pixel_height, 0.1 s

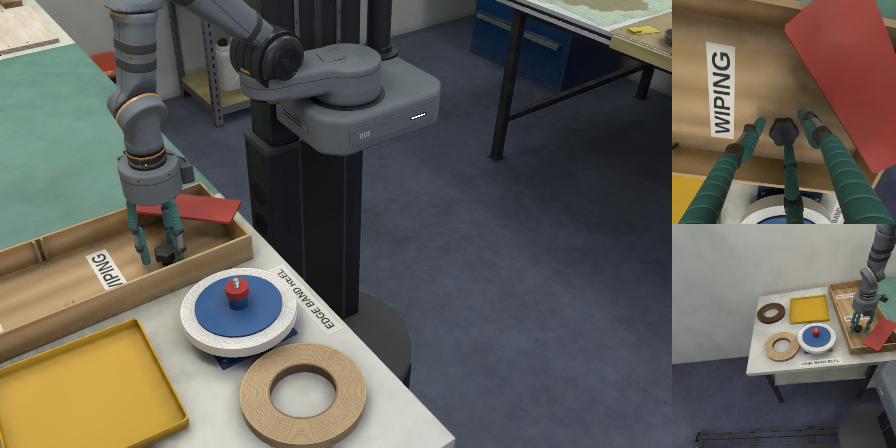R -316 801 966, 0 100 0, 7 0 100, 58. Base. Camera 833, 0 61 80, 100 0 0

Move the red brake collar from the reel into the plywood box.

R164248037 B500500500
